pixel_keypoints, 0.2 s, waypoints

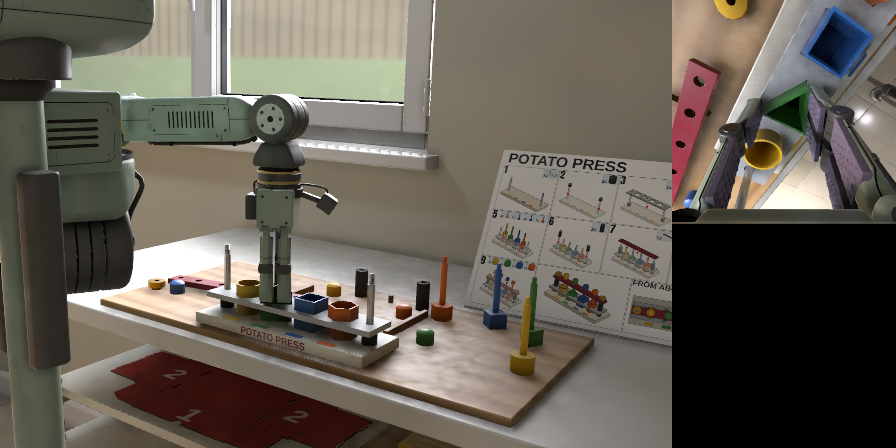R -86 90 1087, -3 98 19, -8 19 -98, 40. Base. Camera 1184, 3 -98 -19

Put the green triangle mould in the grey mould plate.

R442472500445583497438598503 B500500500
